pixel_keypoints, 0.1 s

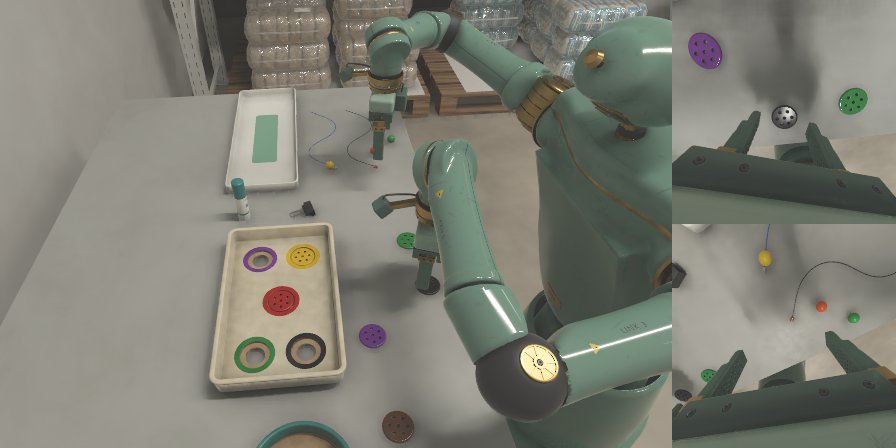R 100 -186 1001, 2 72 69, 20 -68 70, 110. L 154 73 791, 0 73 69, 27 -66 70, 64. Camera 656, -2 -72 -69

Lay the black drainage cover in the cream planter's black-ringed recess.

R547295500 L599493513593543511586596513
